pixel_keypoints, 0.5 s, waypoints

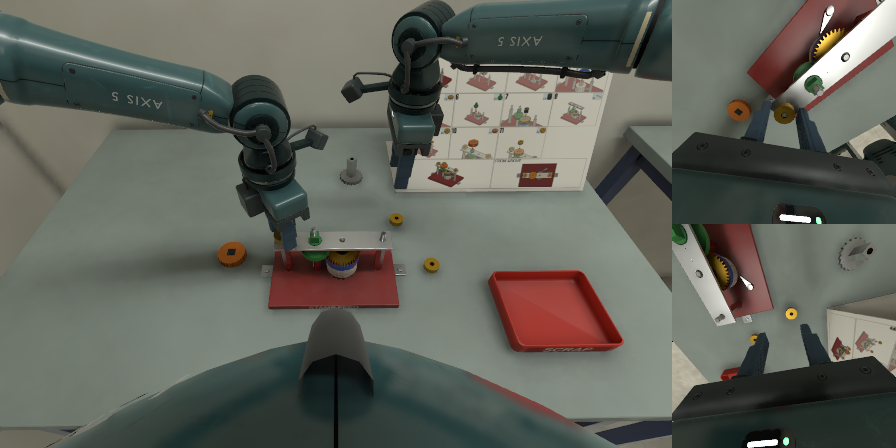R 106 -90 544, 0 64 76, -1 -76 64, 46. L -84 14 509, 0 64 77, 56 64 -53, 36. Base. Head 0 50. Camera 512, 0 -64 -77

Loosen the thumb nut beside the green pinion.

R574321500 L434427500433530501458496500
